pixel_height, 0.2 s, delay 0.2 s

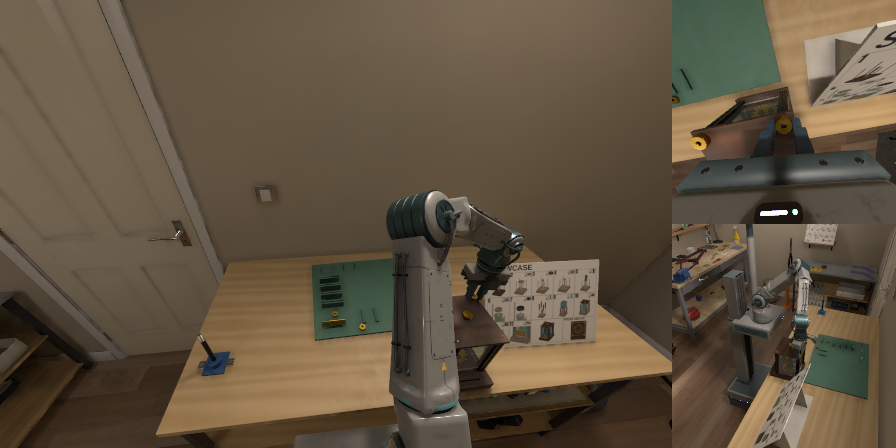R 442 587 471, 0 100 0, 100 0 -2, 23. Base. Camera 810, 0 55 83, 100 0 0

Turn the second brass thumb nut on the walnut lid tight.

R473294223500607499489 B500500500
